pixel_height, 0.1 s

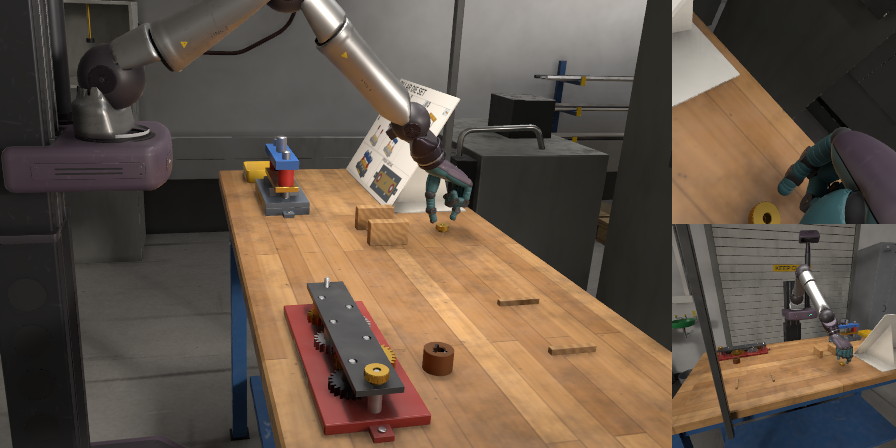R 246 411 1348, 0 100 0, 89 0 46, 22, tips 15 21 124, 15 72 125, 6 44 74, -10 40 66, -22 39 59. Base. Camera 447, 1 31 95, 100 -4 0

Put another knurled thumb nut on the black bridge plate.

R442222018500500500494t500504500i500495500m500500500r500500500l500500500 B500500500
